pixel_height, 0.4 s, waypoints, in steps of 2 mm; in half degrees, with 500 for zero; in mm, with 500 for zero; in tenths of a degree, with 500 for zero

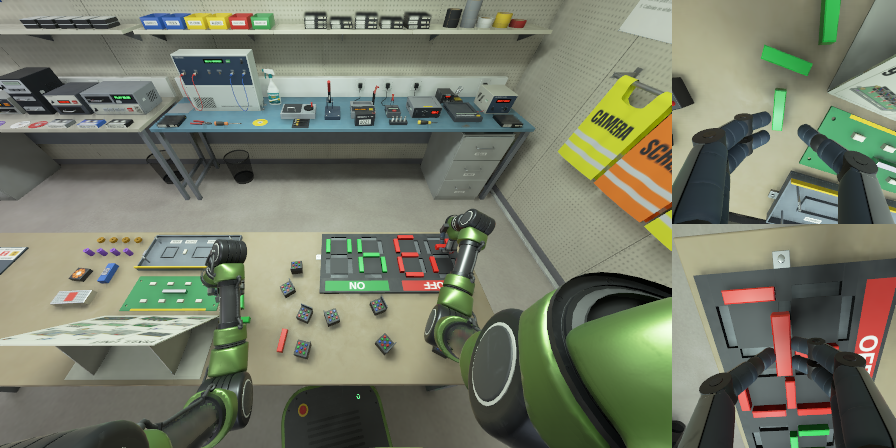R 442 760 528, 0 100 0, 2 0 -100, 13, tips 0 -16 145, 12 14 146, -12 14 146. L -367 756 325, 0 100 0, -96 0 -28, 29, tips 0 24 145, 12 -23 147, -12 -23 147. Base. Camera 1626, 0 76 65, 100 0 0

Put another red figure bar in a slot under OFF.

R441251411500501500487t500511496i500492497m500491497 L238295412500500500499t500500500i500499500m500501500 B500500500
